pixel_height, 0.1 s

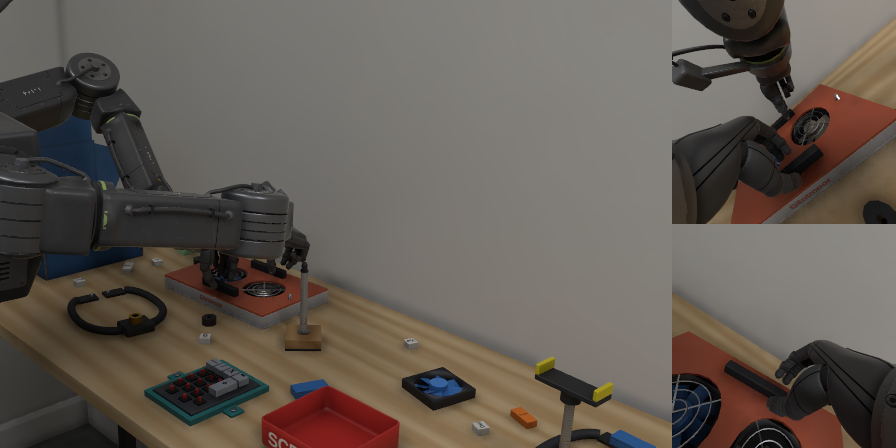R -92 577 1492, -17 95 25, 66 -8 75, 24, tips 13 21 105, 20 57 106, 5 58 105, -8 34 56, -18 33 50. L -195 577 1416, 13 98 14, -64 19 -74, 25, tips 13 -21 104, 18 -59 105, 4 -59 105, -11 -59 102, -23 -60 92. Base. Camera 629, 1 31 95, 100 -3 0

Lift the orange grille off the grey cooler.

R279269043500500500501t500500500i500500500m500500500r500500500l500500500 L220283042500500500499t500500500i500500500m500500500r500501500l500501500 B500500500
